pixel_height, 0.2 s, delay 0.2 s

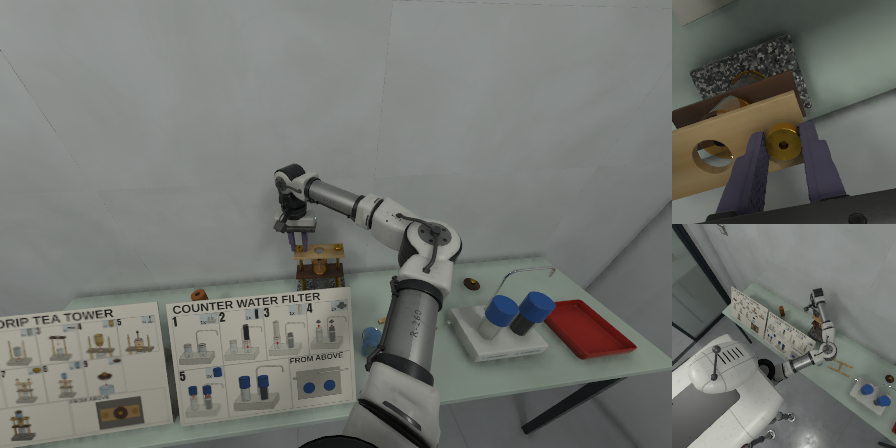R -113 452 529, 0 100 -1, -100 1 4, 25. Base. Camera 700, 0 57 82, 100 0 0

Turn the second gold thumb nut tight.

R299246246500603499475 B500500500
